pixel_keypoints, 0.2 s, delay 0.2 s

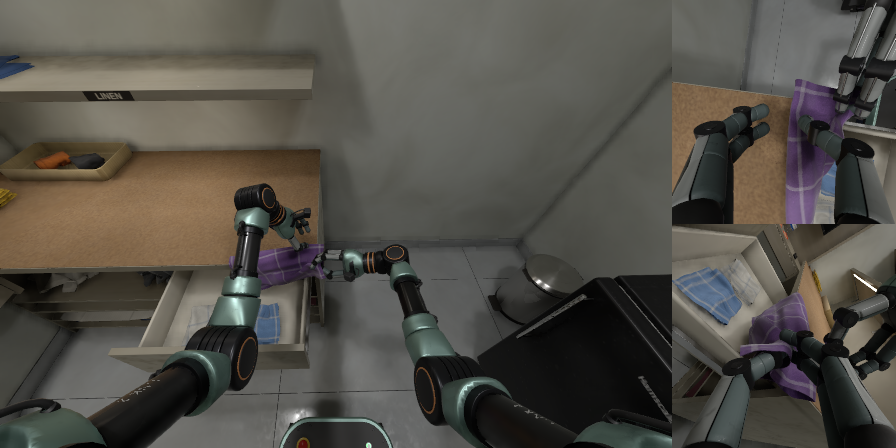R -59 125 754, -95 10 29, -20 -91 -35, 0, tips 0 1 144, 12 3 146, -12 5 148. L -97 41 775, 37 40 84, 12 87 -48, 32, tips 0 25 146, 12 -24 147, -12 -24 147. Base. Head 0 48. Camera 1465, 0 -67 -74

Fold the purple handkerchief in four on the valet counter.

R518560498481569500479556496t500523485i500481490m500478487 L459486526475535496476511516t500500500i500500500m500500500 B500500500
